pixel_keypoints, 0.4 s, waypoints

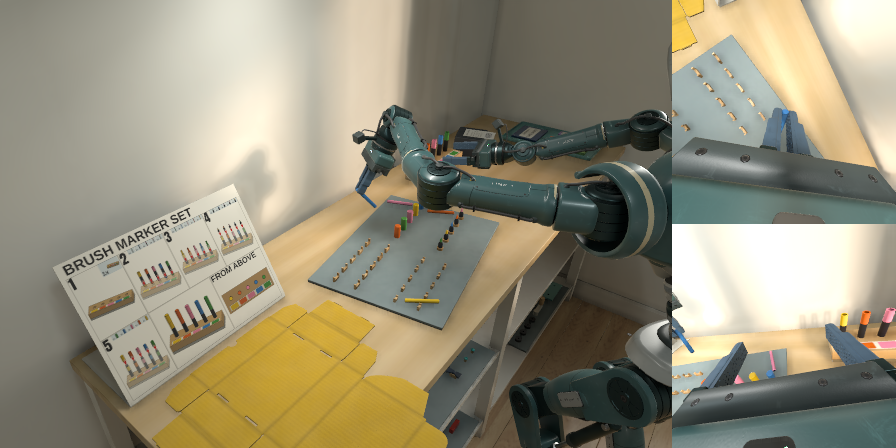R 354 -217 1498, -88 -8 48, 45 -47 76, 110. L 68 -97 1337, -43 81 39, -20 -51 83, 9. Base. Camera 795, 0 -85 -53

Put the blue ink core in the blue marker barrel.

R655393500 L561377515532418520530422526 B500500500
